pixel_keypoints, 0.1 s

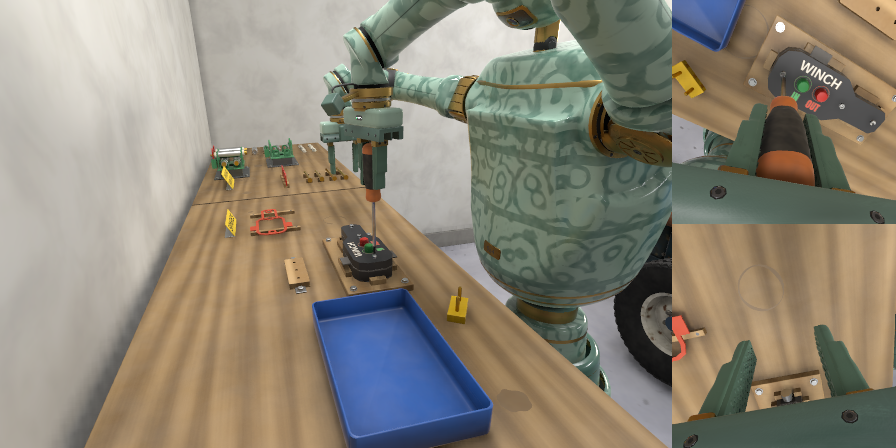R 22 -147 1021, 5 93 35, 98 -12 18, 50. L 64 -77 674, 5 93 35, -47 -29 83, 29. Base. Camera 375, -5 -93 -35

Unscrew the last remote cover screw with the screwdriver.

R505346500 L534325499535430484536434516 B500500500
